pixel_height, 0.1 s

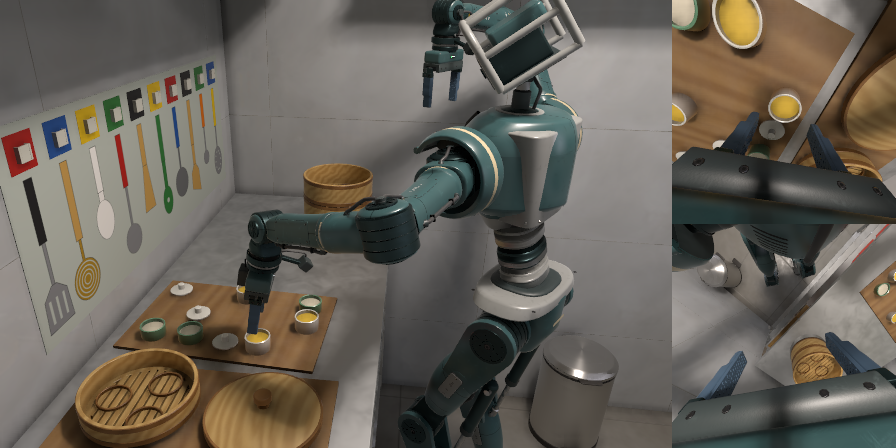R 271 261 1357, 0 100 0, -68 0 -73, 110. L -162 623 905, -17 99 0, -3 -1 -100, 68. Base. Camera 711, 0 41 91, 100 -1 0

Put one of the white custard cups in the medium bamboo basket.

L256318081500500500500
